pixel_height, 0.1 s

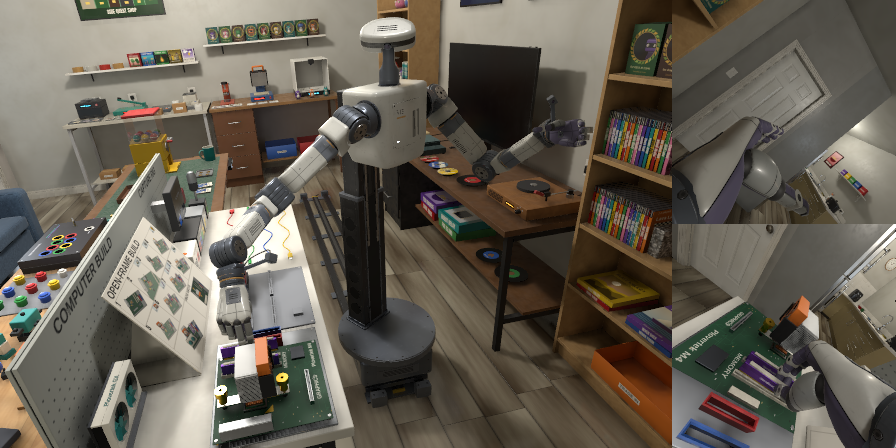R -262 671 779, 3 99 -12, 20 -12 -97, 0, tips 15 39 124, 23 55 125, 6 54 125, -10 43 56, -22 42 51. L 586 308 1144, -73 -17 -66, -68 19 71, 96, tips 15 12 123, 21 -106 124, 4 -106 125, -13 -107 122, -28 -104 102. Base. Camera 740, -3 43 90, 100 8 0

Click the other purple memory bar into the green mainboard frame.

R247343066501499502499t507543472i496478488m498478486r500500500l500500500 L558127432 B500500500
